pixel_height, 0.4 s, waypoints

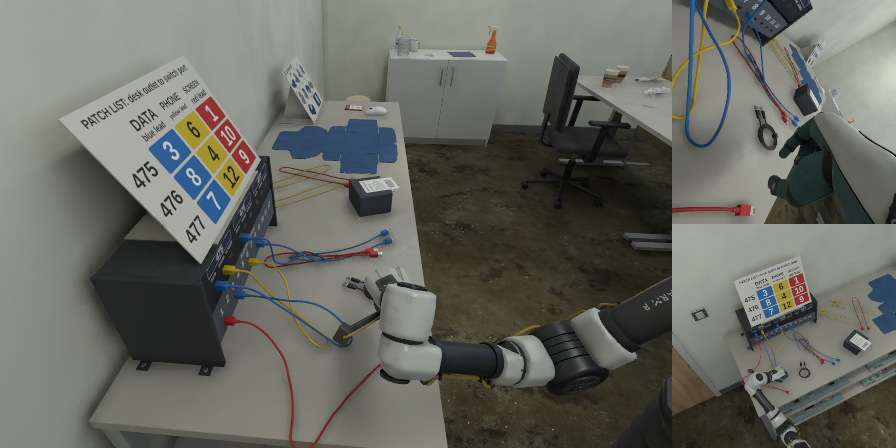R 98 575 516, 24 92 30, -34 -21 92, 14, tips 15 26 124, 15 67 126, 7 44 75, -10 40 66, -22 39 59. Base. Camera 683, 0 58 81, 100 0 0

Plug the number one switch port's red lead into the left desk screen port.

R402315090504475451501t500501500i500500500m500500500r500500500l500500499 B500500500
